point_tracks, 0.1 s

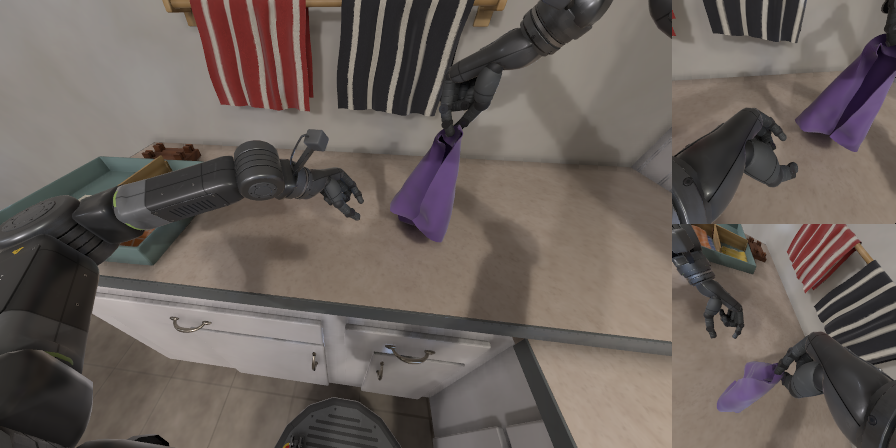R 205 -164 390, 0 72 70, -63 -54 56, 0, tips 8 47 120, 21 49 123, 7 45 63, -10 43 56, -22 42 51. L 46 -38 490, 68 62 39, -22 68 -70, 24, tips 15 -20 124, 15 -74 125, 7 -44 75, -10 -40 66, -21 -39 60. Base. Head 8 42. Camera 429, -1 -72 -69
0: (484.9, 39.6, 0.306)
1: (458.5, 130.2, 0.384)
2: (447.9, 126.7, 0.395)
3: (0.008, 0.047, 0.120)
4: (0.021, 0.049, 0.123)
5: (0.007, 0.045, 0.063)
6: (-0.010, 0.043, 0.056)
7: (-0.022, 0.042, 0.051)
10: (317.3, 166.2, 0.443)
11: (354.7, 212.1, 0.475)
12: (357.8, 199.5, 0.505)
13: (0.015, -0.020, 0.124)
14: (0.015, -0.074, 0.125)
15: (0.007, -0.044, 0.075)
16: (-0.010, -0.040, 0.066)
17: (-0.021, -0.039, 0.060)
base: (0.000, 0.000, 0.000)
head: (0.139, 0.732)

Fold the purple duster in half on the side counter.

0: (485.4, 38.9, 0.307)
1: (458.5, 129.8, 0.384)
2: (448.9, 125.9, 0.396)
3: (0.017, 0.058, 0.116)
4: (0.020, 0.036, 0.116)
5: (0.007, 0.044, 0.063)
10: (317.2, 167.2, 0.442)
11: (355.7, 211.9, 0.476)
12: (357.8, 199.2, 0.507)
13: (0.015, -0.021, 0.124)
